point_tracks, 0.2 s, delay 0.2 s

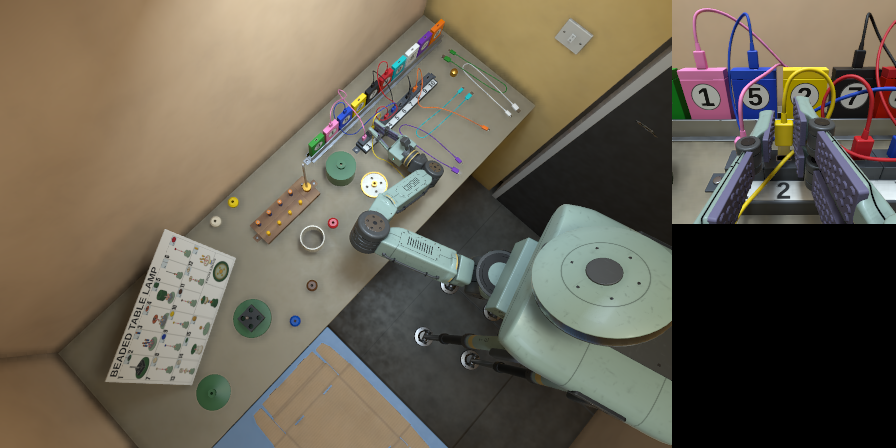R 136 -326 1473, -71 -66 23, 70 -69 18, 16. Base. Camera 1440, 1 -23 -97
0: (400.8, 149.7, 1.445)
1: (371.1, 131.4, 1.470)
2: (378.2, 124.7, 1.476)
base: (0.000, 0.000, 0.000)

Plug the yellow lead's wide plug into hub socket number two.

0: (403.2, 150.3, 1.450)
1: (375.0, 130.5, 1.475)
2: (379.0, 126.7, 1.478)
